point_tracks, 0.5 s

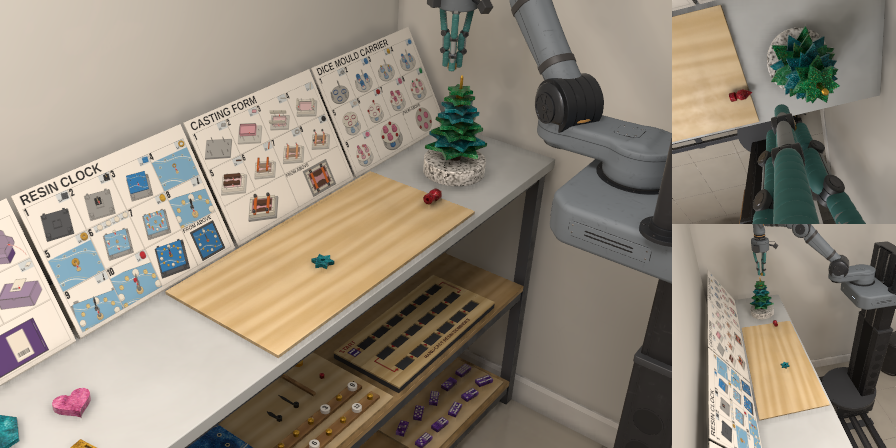R 277 -385 2079, -1 85 52, 16 -52 84, 20. Base. Camera 1075, 1 -85 -52
0: (455.3, 12.5, 2.016)
1: (450.8, 64.8, 2.062)
2: (451.7, 58.7, 2.096)
base: (0.000, 0.000, 0.000)

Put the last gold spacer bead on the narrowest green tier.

0: (465.9, 14.4, 2.068)
1: (461.3, 64.9, 2.116)
2: (461.9, 59.7, 2.146)
